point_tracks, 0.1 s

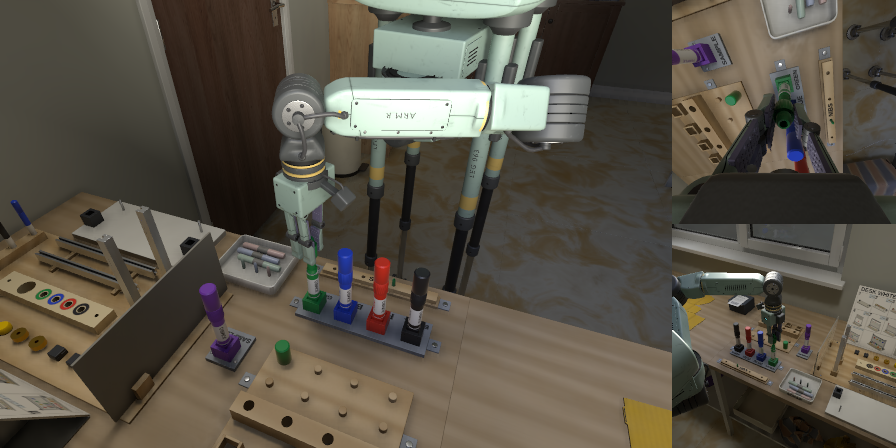R -44 37 680, 2 79 62, 60 -50 62, 23. Base. Camera 1355, -2 -78 -62
0: (304.5, 185.4, 0.605)
1: (300.8, 251.9, 0.666)
2: (317.1, 238.3, 0.693)
base: (0.000, 0.000, 0.000)

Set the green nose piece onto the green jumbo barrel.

0: (305.0, 190.5, 0.612)
1: (306.7, 252.5, 0.680)
2: (312.3, 245.5, 0.694)
